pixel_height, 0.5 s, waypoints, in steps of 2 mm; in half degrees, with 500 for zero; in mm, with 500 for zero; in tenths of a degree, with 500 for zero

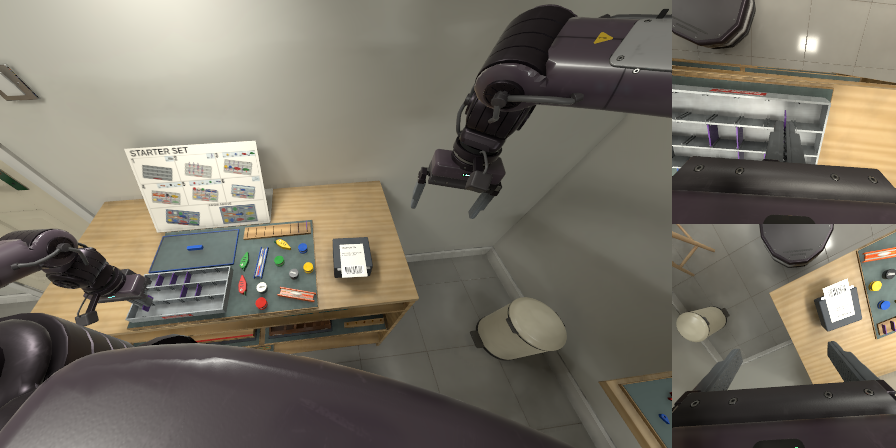R 229 367 325, 0 100 0, -97 0 23, 110. L -528 640 214, 0 100 0, -99 0 -11, 1. Base. Camera 1554, 0 80 60, 100 0 0

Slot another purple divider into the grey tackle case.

R443205594500500500500 L138305455500500501499 B500500500
